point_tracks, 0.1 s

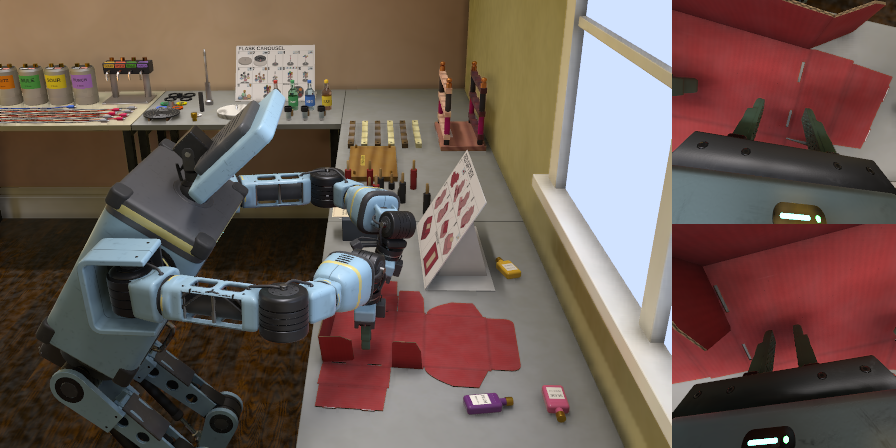R 73 278 1746, 2 88 48, 11 -48 87, 26. L 96 182 1872, -26 86 43, 12 -42 90, 53. Base. Camera 1010, -2 -91 -42
0: (365.2, 297.4, 1.689)
1: (364.7, 344.8, 1.726)
2: (366.2, 333.0, 1.766)
10: (385.8, 254.3, 1.820)
11: (373.3, 286.7, 1.905)
12: (371.3, 301.1, 1.839)
base: (0.000, 0.000, 0.000)

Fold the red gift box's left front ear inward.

0: (366.9, 297.6, 1.699)
1: (365.7, 350.9, 1.712)
2: (368.4, 330.2, 1.789)
10: (368.8, 239.0, 1.829)
11: (360.3, 276.6, 1.895)
12: (359.2, 282.9, 1.865)
